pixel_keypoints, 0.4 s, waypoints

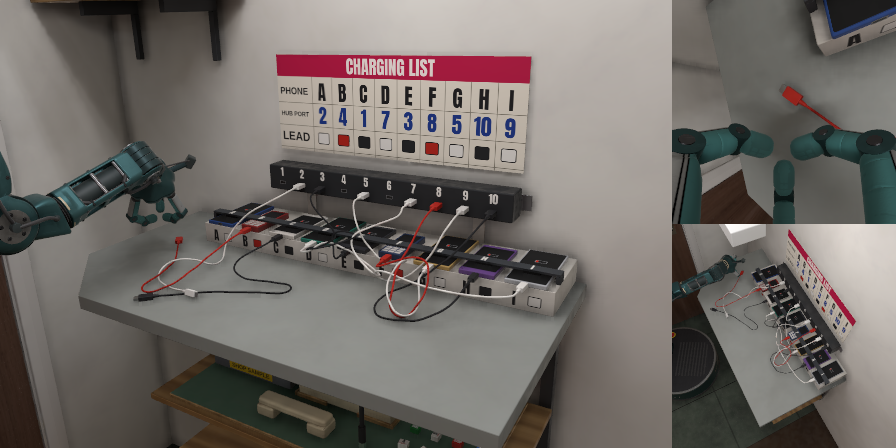R -384 -12 1351, -5 66 75, 16 75 -64, 17, tips 0 -19 135, 13 8 134, -13 8 134. Base. Camera 491, -3 -94 -33

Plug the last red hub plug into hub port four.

R317446505326492507326514504t500500501i503502502m496502502 B500500500
